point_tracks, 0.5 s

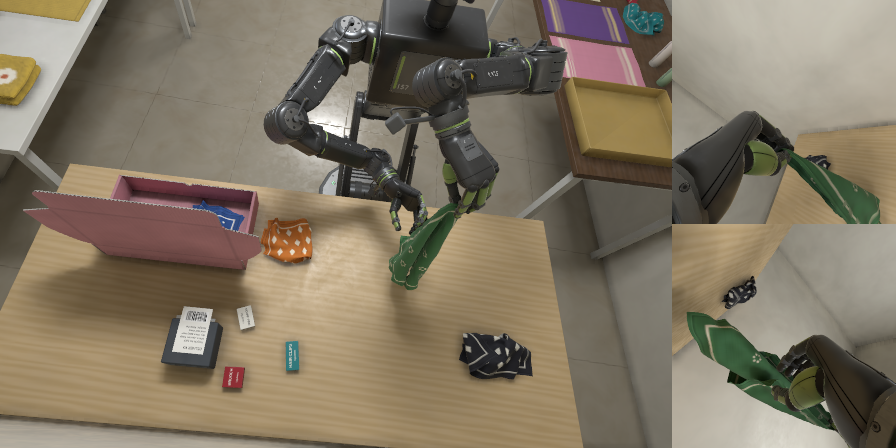R 183 11 973, -16 82 -55, 98 21 2, 22, tips 15 29 124, 21 66 126, 4 65 125, -12 66 122, -27 68 109. L 225 -31 682, 9 67 73, -50 -60 62, 0, tips 16 -48 122, 22 -55 127, 4 -49 124, -13 -47 121, -28 -49 110. Base. Camera 1082, 10 -42 -90
0: (406.9, 191.9, 1.040)
1: (396.7, 225.4, 0.973)
2: (412.1, 228.7, 0.974)
3: (0.015, 0.029, 0.124)
4: (0.021, 0.066, 0.126)
5: (0.004, 0.065, 0.125)
6: (-0.012, 0.066, 0.122)
7: (-0.027, 0.068, 0.109)
10: (468.2, 153.7, 0.594)
11: (453.1, 203.3, 0.688)
12: (460.7, 209.6, 0.676)
13: (0.016, -0.048, 0.122)
14: (0.022, -0.055, 0.127)
15: (0.004, -0.049, 0.124)
16: (-0.013, -0.047, 0.121)
17: (-0.028, -0.049, 0.110)
base: (0.000, 0.000, 0.000)

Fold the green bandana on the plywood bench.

0: (406.9, 191.9, 1.040)
1: (396.6, 225.4, 0.973)
2: (412.1, 228.7, 0.974)
4: (0.021, 0.065, 0.125)
5: (0.004, 0.066, 0.125)
10: (468.2, 153.6, 0.594)
11: (453.1, 203.2, 0.688)
12: (460.7, 209.5, 0.676)
13: (0.018, -0.067, 0.113)
14: (0.020, -0.036, 0.119)
15: (0.005, -0.044, 0.122)
17: (-0.027, -0.049, 0.110)
